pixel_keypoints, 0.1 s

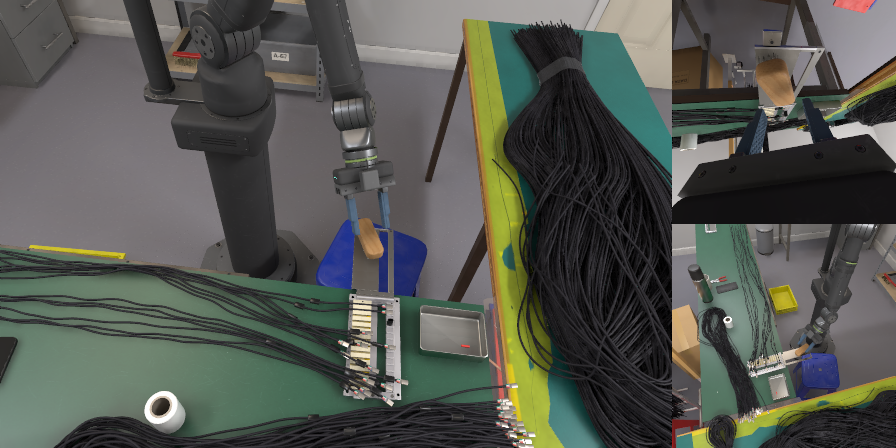R 69 3 920, 16 96 22, 95 -21 22, 52. Camera 793, 4 -62 -78

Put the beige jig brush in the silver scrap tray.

R525412499516507499551494501
